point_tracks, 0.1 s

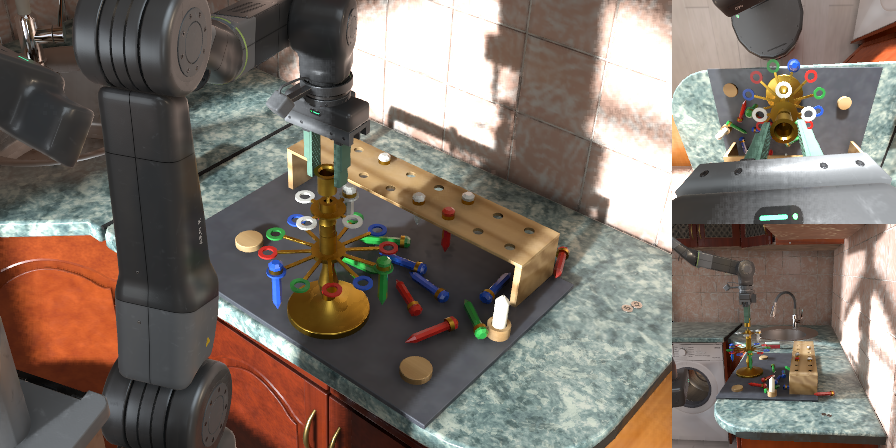R -12 -73 1304, 0 80 60, -79 -36 49, 37. Base. Camera 996, 0 -80 -60
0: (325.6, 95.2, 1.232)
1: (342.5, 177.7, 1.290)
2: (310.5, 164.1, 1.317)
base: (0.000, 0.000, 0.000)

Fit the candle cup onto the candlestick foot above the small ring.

0: (325.8, 97.9, 1.235)
1: (332.2, 175.6, 1.302)
2: (320.9, 170.8, 1.311)
